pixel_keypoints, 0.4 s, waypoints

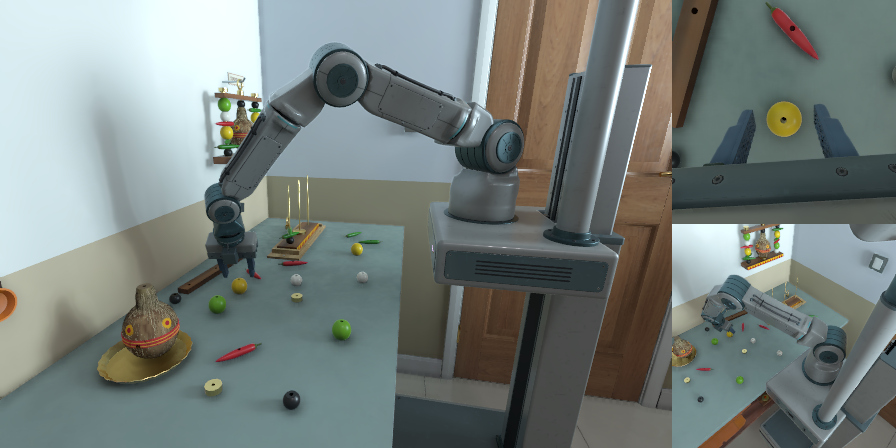R -249 122 901, -3 75 67, 100 -1 6, 56. Base. Camera 434, 1 -96 -28

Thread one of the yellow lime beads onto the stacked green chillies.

R396543513389591512417590512 B500500500
